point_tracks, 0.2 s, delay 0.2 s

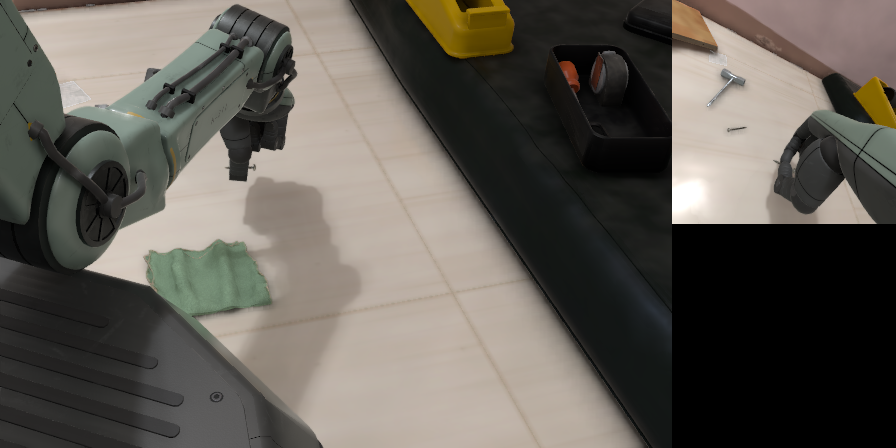R -119 -67 1087, -11 79 60, 10 -59 80, 0, tips 22 48 128, 25 64 131, 8 54 76, -14 51 68. Camera 684, 3 -78 -63
0: (246.0, 86.0, 1.015)
1: (239.5, 174.4, 1.079)
2: (242.5, 165.9, 1.095)
3: (0.022, 0.048, 0.128)
4: (0.025, 0.064, 0.131)
5: (0.008, 0.054, 0.076)
6: (-0.014, 0.051, 0.068)

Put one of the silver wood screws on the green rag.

0: (243.3, 97.6, 0.997)
1: (237.9, 188.9, 1.056)
2: (236.2, 180.2, 1.072)
3: (0.023, 0.052, 0.126)
4: (0.026, 0.059, 0.128)
